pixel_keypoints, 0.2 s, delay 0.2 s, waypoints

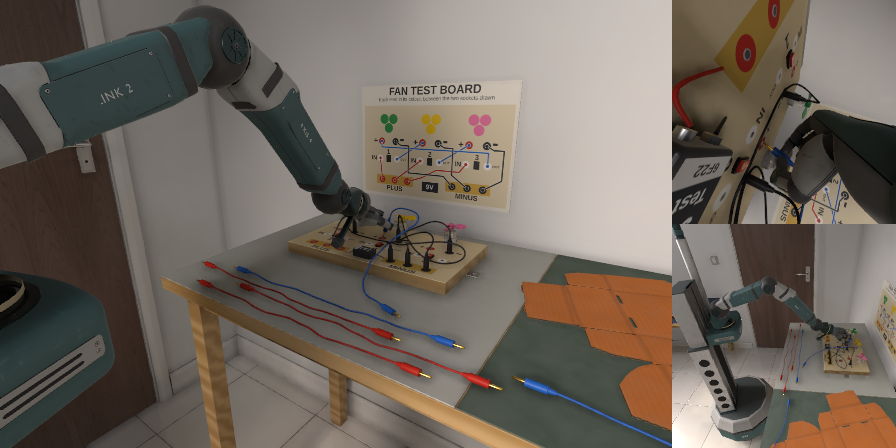R 131 3 979, 85 38 36, -25 -29 92, 0, tips 18 36 106, 19 56 108, 7 45 62. Base. Camera 364, -3 -95 -31

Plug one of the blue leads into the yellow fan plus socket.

R511472501555503501552499501t502511495i502489493m500499500 B500500500
